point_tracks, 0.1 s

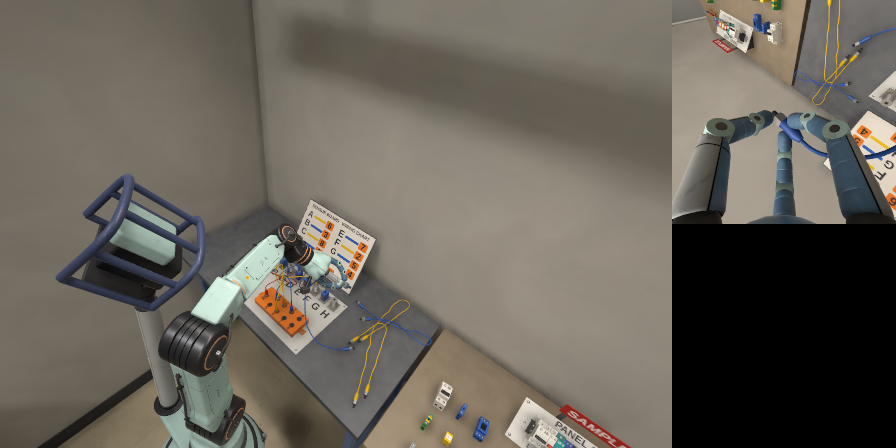R 19 186 986, 70 57 44, -39 -21 90, 18, tips 0 -23 146, 13 6 146, -12 8 147. Base. Camera 1191, 7 -77 -64
0: (313.7, 261.9, 0.934)
1: (343.4, 283.5, 0.969)
2: (338.6, 278.9, 1.004)
3: (0.000, -0.023, 0.146)
4: (0.013, 0.006, 0.146)
5: (-0.012, 0.008, 0.147)
base: (0.000, 0.000, 0.000)

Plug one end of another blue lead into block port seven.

0: (309.3, 262.9, 0.968)
1: (332.5, 285.9, 1.018)
2: (328.8, 283.6, 1.037)
3: (0.000, -0.022, 0.146)
4: (0.004, 0.005, 0.142)
5: (-0.005, 0.005, 0.143)
